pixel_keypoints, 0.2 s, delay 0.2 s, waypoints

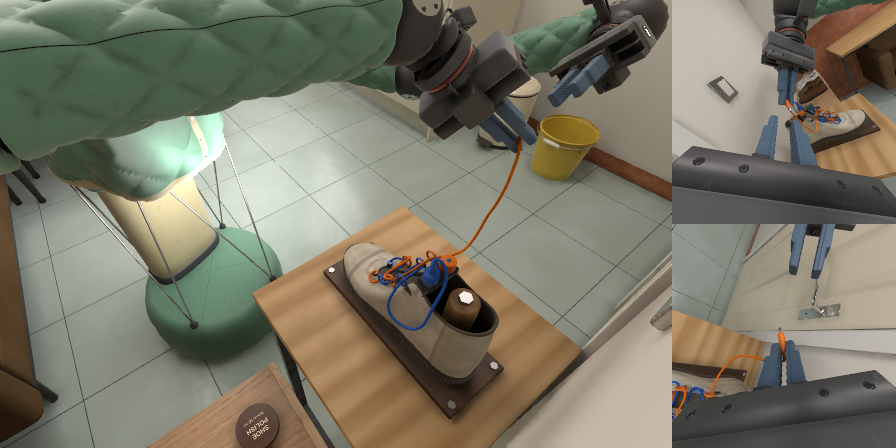R 226 -106 451, 78 48 39, 59 -40 -70, 8. L 310 -177 491, -69 62 -36, -36 13 92, 19. Camera 582, -4 -68 -73

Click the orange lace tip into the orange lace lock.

R607295469656415460671400482 L767240499716311500743291500
